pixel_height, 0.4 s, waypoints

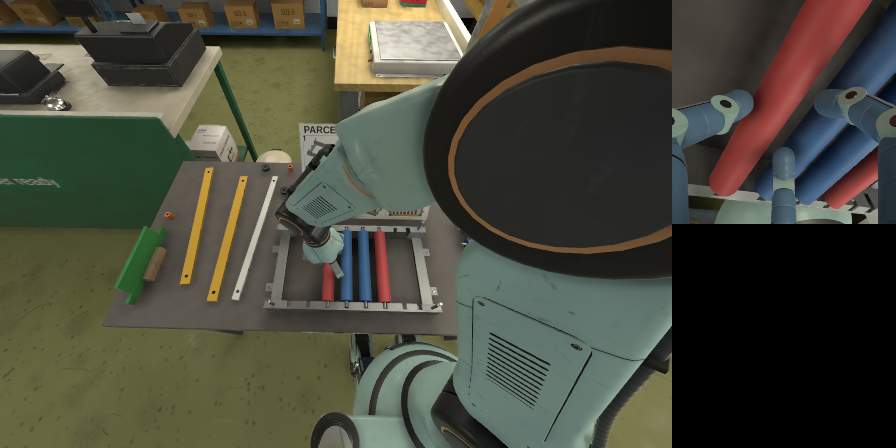R -11 582 218, 19 98 -1, 98 -20 -3, 50, tips 0 -33 147, 29 16 146, -29 16 147. Base. Head 1 60. Camera 645, 0 87 50, 100 0 0

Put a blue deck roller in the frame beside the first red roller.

R331256094t500500500i500500500m500500500 B500500500 E499500
